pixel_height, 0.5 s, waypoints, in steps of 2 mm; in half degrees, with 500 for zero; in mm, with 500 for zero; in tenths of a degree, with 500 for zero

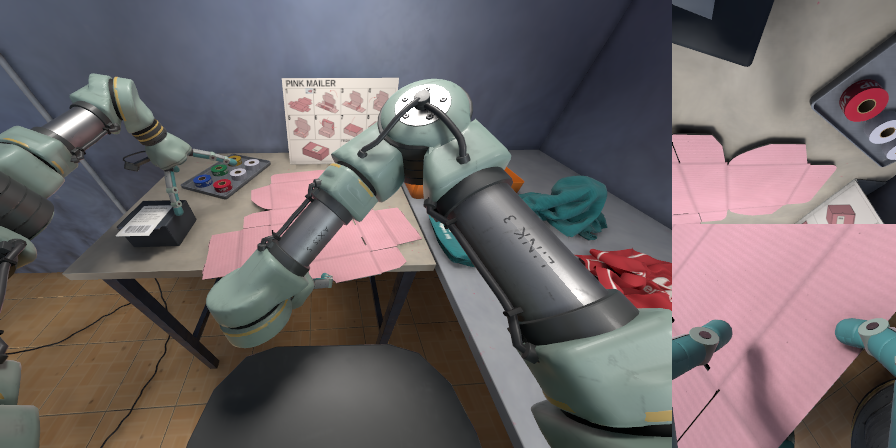R -75 415 295, 9 73 68, 36 61 -70, 85, tips 0 -51 146, 44 24 146, -44 26 146. L -384 340 547, 19 95 24, -82 2 57, 142, tips 0 109 127, 96 -55 129, -96 -55 129. Base. Camera 1293, 0 67 74, 100 0 0

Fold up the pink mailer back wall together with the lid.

R303258464492500527499t500499500i498501501m500499500 L199183477500501500500t500500500i500500500m499500500 B500500500
